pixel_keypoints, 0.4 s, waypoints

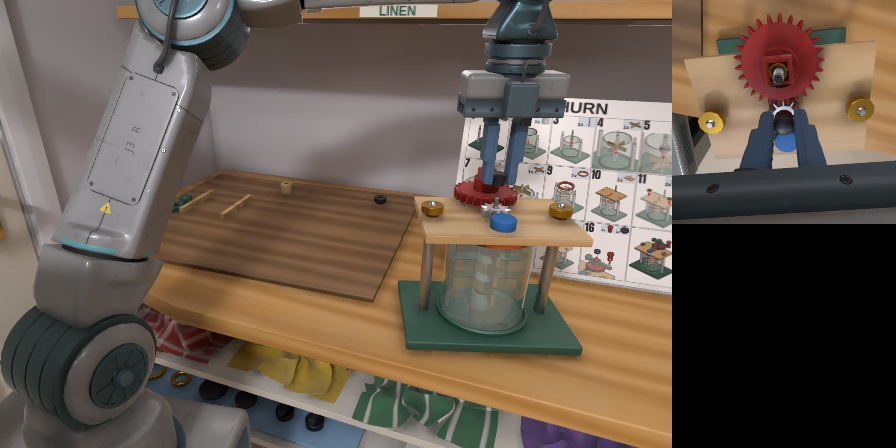R 203 -63 563, 0 91 41, 100 2 -5, 17. Base. Camera 390, 0 -91 -42

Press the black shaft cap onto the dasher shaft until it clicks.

R675295495653444495669445496 B500500500
